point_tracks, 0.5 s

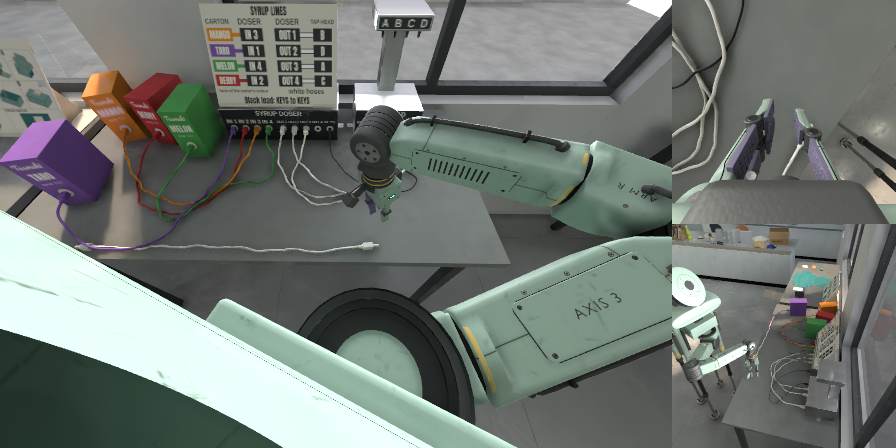R 113 -33 572, 20 43 88, 50 73 -47, 25. Base. Head 24 57. Camera 544, 0 -55 -84
0: (378.0, 182.5, 0.467)
1: (374.1, 204.1, 0.583)
2: (384.6, 216.5, 0.562)
base: (0.000, 0.000, 0.000)
head: (0.419, 0.993)

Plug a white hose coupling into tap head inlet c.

0: (357.9, 205.1, 0.455)
1: (362.6, 225.5, 0.567)
2: (365.7, 241.1, 0.543)
head: (0.421, 0.991)
